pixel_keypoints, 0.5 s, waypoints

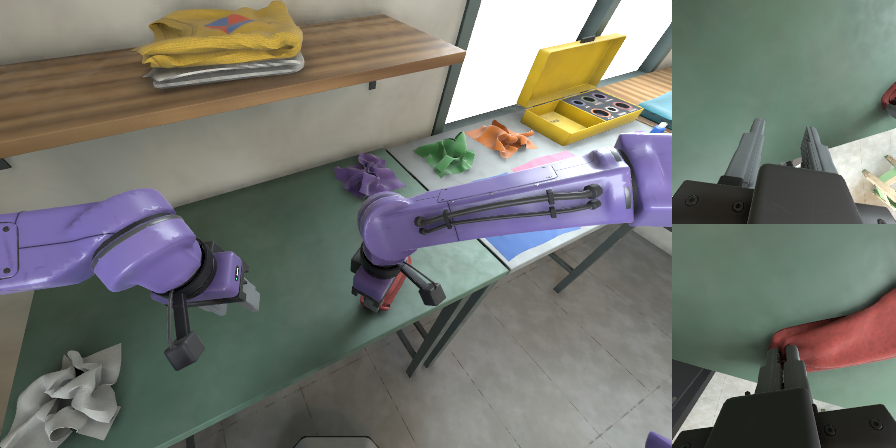R 70 140 540, 0 67 74, 54 -62 56, 7. L -149 118 441, 14 50 85, 99 -13 -9, 41. Base. Head 0 48. Camera 519, 0 -67 -74

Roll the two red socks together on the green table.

R560514543540597490545588493 L356573501 B500500500
